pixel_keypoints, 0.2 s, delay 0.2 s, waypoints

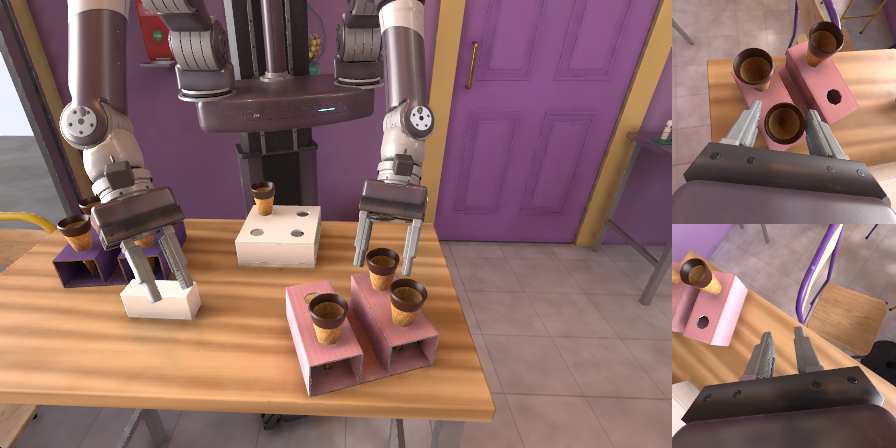R -216 81 504, 40 91 1, -74 33 -58, 30. L 71 60 591, -19 97 -11, -94 -16 29, 62. Base. Camera 1307, 0 -86 -50

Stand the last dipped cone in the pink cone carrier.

R296465501 L562431495521537496573553496 B500500500
